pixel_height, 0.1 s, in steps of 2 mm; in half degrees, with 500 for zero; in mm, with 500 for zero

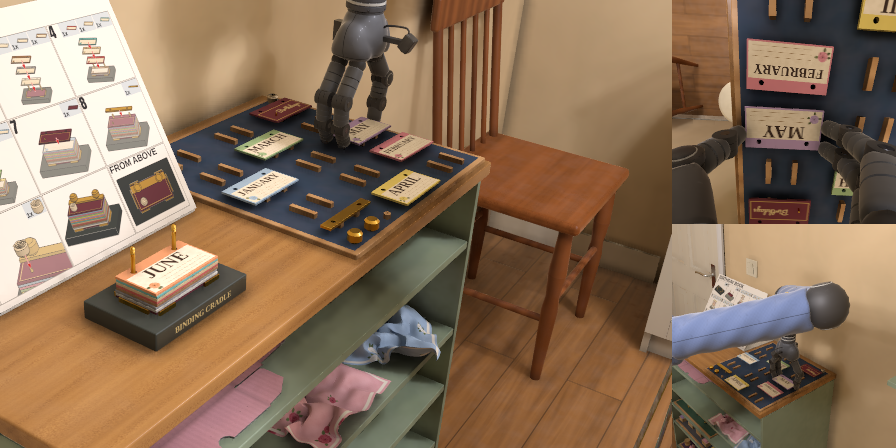R 68 512 1325, 0 100 -1, -54 -1 -84, 96, tips 0 -60 176, 15 58 178, -15 58 178. Camera 1346, 3 46 89, 100 -7 0

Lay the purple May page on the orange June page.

R356109429501500500485t500508500i500493500m500493500
